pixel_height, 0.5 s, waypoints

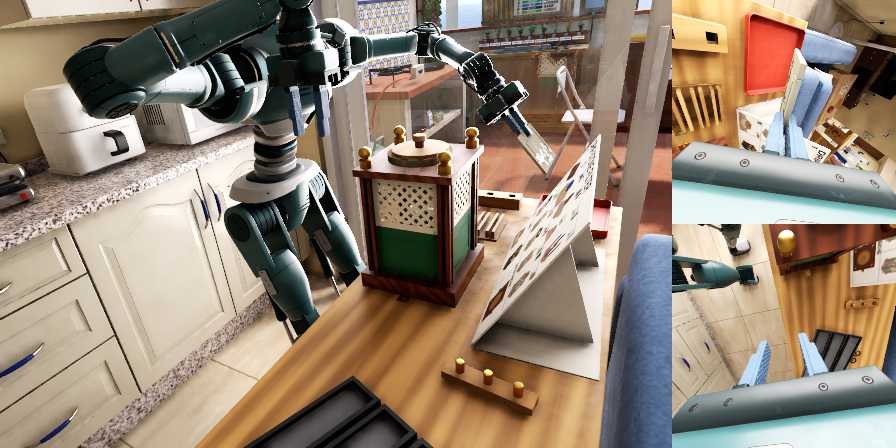R -63 161 726, -1 100 0, 86 1 -51, 40. L 437 315 1065, 44 75 -49, 65 -64 -41, 5. Base. Camera 536, -5 43 90, 99 12 0

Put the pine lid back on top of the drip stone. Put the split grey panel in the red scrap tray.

R310127375 L580162151499499500495 B500500500
